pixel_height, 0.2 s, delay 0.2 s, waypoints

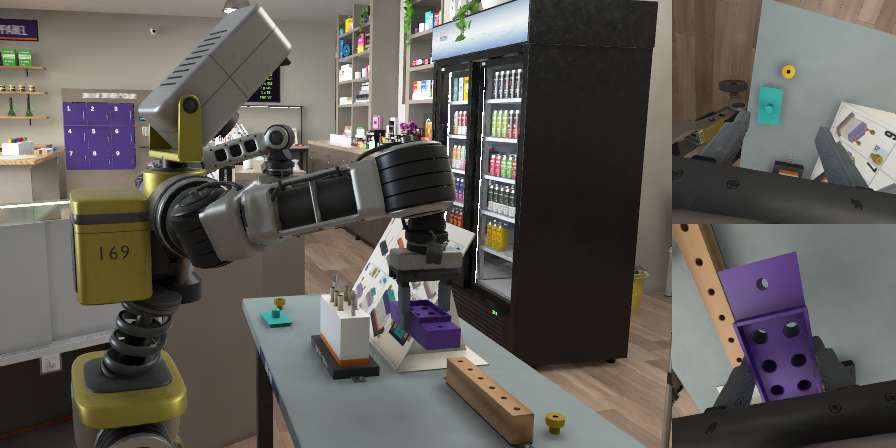R 149 334 1056, 0 100 0, -97 0 -25, 56. L -132 256 1562, 0 100 0, 97 0 24, 72. Base. Camera 479, 0 16 99, 100 -1 0

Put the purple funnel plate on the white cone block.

R388283187500499500490 L279224222500499500500 B500500500
